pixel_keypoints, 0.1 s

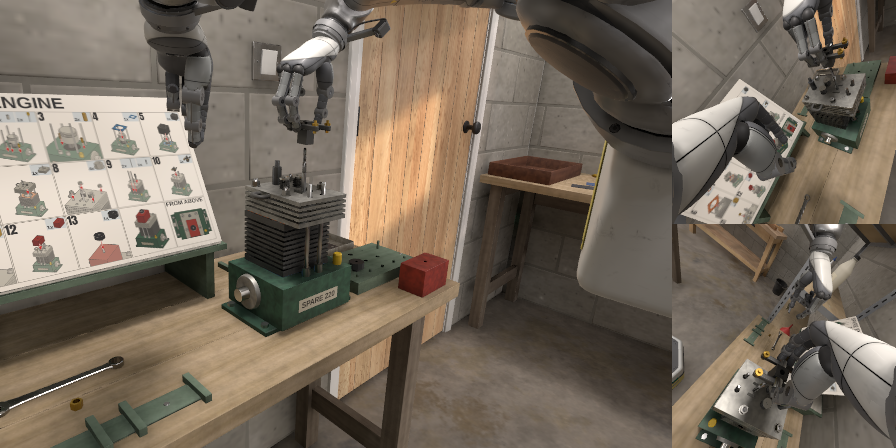R -53 -177 766, -6 95 29, -69 17 -71, 41, tips 14 22 134, 26 80 135, 7 77 135, -11 47 60. L -190 -123 600, -6 95 29, 19 30 -93, 14, tips 15 -31 134, 16 -74 136, 7 -47 80, -11 -43 71. Base. Camera 422, 6 -95 -29

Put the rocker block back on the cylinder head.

R472237501478347493459347508t502521495i499489498m500491497r500499500 L358224500359367496362363503t500500500i500500500m500500500r500500500 B500500500
